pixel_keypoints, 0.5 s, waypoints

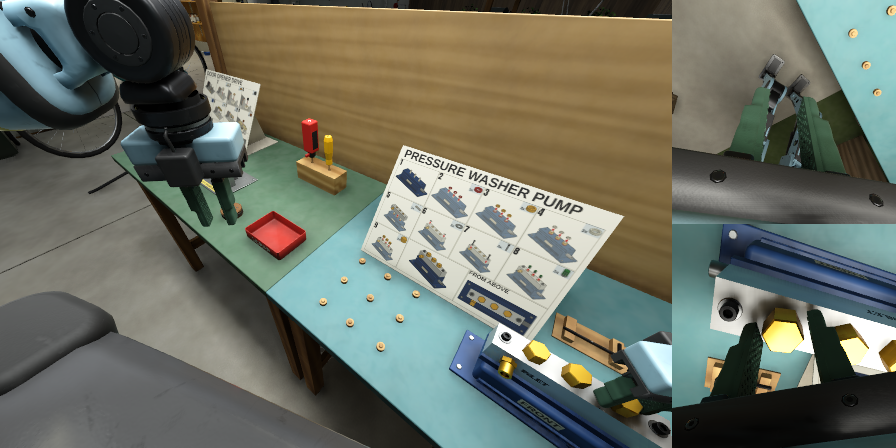R 396 242 344, 0 73 68, -99 -12 13, 37. L -166 -12 355, 0 74 68, 100 -6 7, 24. Base. Camera 546, 0 -73 -68

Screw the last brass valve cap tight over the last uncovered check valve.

R867718500801766504772758496 L347361500 B500500500
